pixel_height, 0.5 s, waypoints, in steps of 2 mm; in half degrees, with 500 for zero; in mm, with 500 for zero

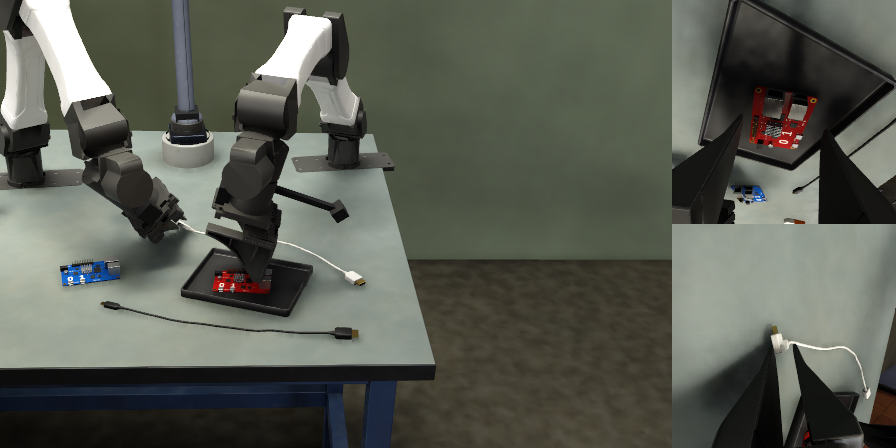R -232 707 1249, 61 73 32, 65 -69 32, 17. L -82 693 1100, -28 96 -1, 1 -1 -100, 68. Camera 1586, 2 49 87, 100 -5 0

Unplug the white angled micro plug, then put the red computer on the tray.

R149198464498501501500 L265219478501500500500
